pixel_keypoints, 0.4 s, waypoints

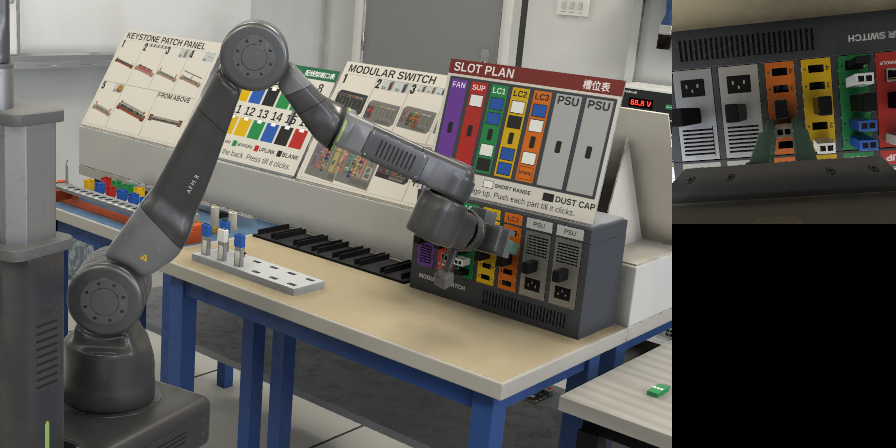R 293 38 1768, 61 20 77, -74 -21 64, 18. Base. Camera 574, 7 -97 -24

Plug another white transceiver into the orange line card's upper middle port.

R632512500679537498654528502 B500500500
